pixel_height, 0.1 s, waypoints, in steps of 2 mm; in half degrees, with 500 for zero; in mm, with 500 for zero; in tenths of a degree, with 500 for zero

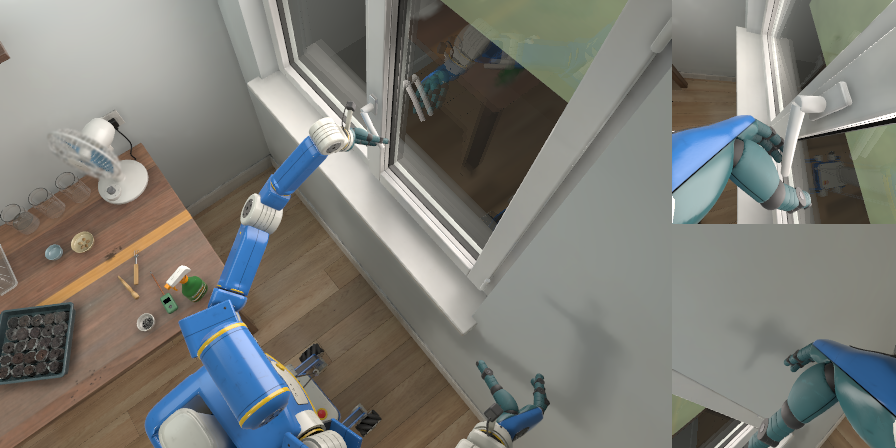R 265 947 116, 3 48 87, 93 30 -20, 96, tips 15 -12 123, 21 106 124, 4 106 125. L 44 1137 779, 89 45 9, 42 -71 -57, 52, tips 15 -6 125, 21 -75 124, 4 -73 123. Base. Camera 2450, -6 91 42, 100 7 0

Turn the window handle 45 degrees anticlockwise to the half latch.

R510372752500500500500 L373141653500500500512t500502500i500489501m500487501
